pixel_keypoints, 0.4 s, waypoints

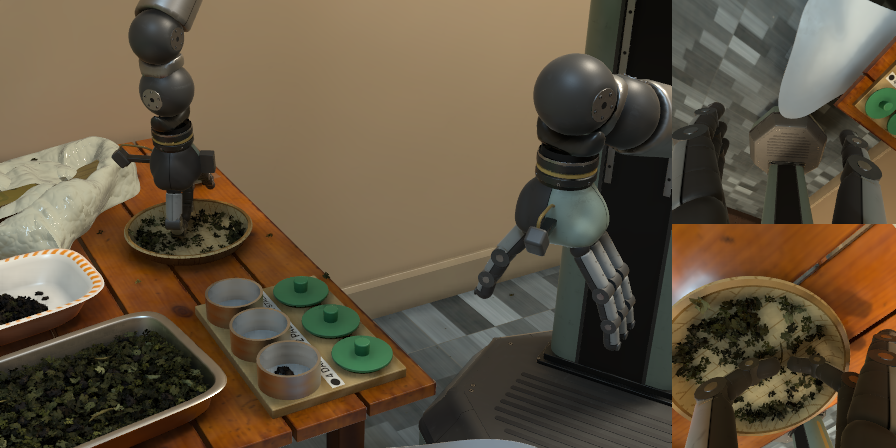R -233 3 1544, 2 82 57, 8 -57 82, 6, tips 0 -13 129, 23 99 132, 0 11 131, -23 103 129. L 226 85 1057, 0 89 46, -85 -24 47, 126, tips 0 76 145, 23 -74 147, 0 -74 147, -23 -74 147. Base. Camera 724, 0 -89 -46

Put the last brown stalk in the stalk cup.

R338409504345514505347503503t500500500i500504496m500500500r500501500 L724466500649590500780648500 B500500500
